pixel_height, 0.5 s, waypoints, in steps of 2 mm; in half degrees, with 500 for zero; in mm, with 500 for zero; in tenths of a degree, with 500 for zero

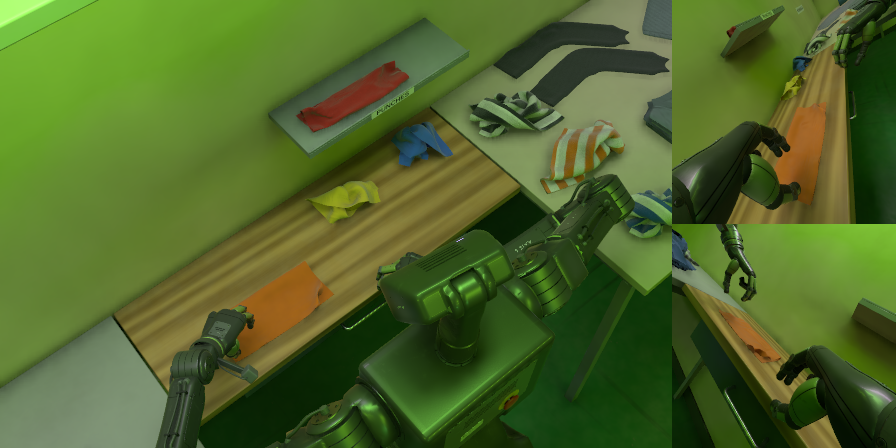R 44 1588 875, -52 84 16, -80 -55 26, 29, tips 15 25 124, 23 69 125, 6 69 125, -10 40 66, -22 39 60. L -278 1542 739, 6 97 23, -28 24 -93, 46, tips 15 -17 124, 24 -77 126, 6 -77 125, -10 -40 66, -22 -39 60. Base. Camera 2433, -4 83 55, 100 5 0

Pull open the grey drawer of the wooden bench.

R404308380519510553501t500499500i500500500m500501500r500500500l500500500 L259307438484548508499t500500500i500500500m500500500r500500500l500500500 B500500500
